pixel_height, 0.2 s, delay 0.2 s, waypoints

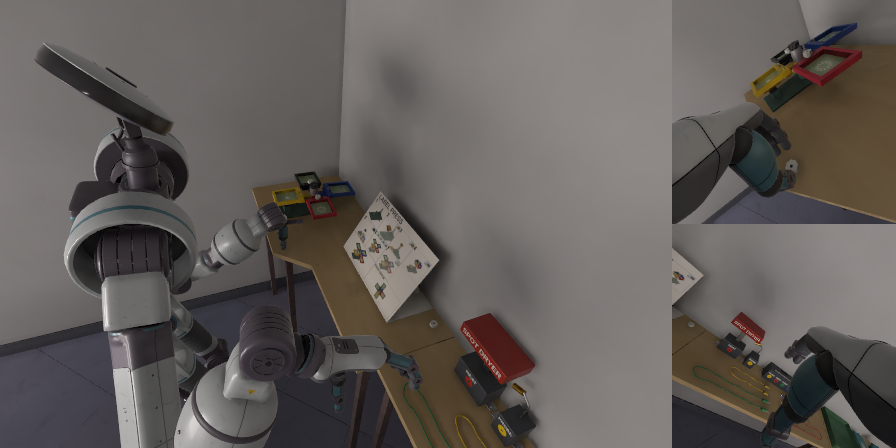R 91 633 307, 34 93 -15, 92 -30 24, 119, tips 21 -14 152, 30 130 154, 6 130 155. L -193 966 1100, 5 100 3, 17 2 -98, 35, tips 21 -30 153, 34 -86 154, 9 -86 154. Base. Camera 1019, 2 62 78, 100 -3 0

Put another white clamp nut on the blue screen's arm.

R373388387501500500500t500500500i500500500m500500500 L283245021497509507500t500499500i500500500m500501500 B500500500
